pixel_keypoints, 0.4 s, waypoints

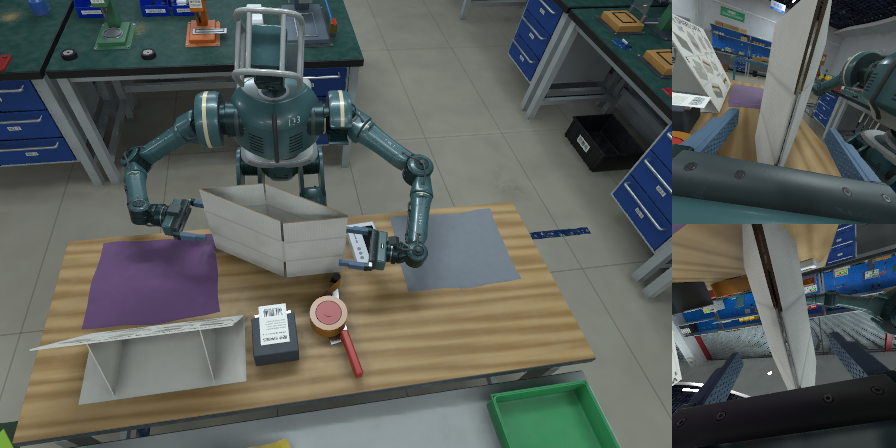R -384 -7 1278, 99 13 -2, 12 -78 61, 110. L 27 64 1248, -99 -13 4, 13 -78 61, 110. Base. Camera 1167, 5 -61 -79

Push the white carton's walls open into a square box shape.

R326486502359514513369476489 L557542498519514487515552513 B500500500
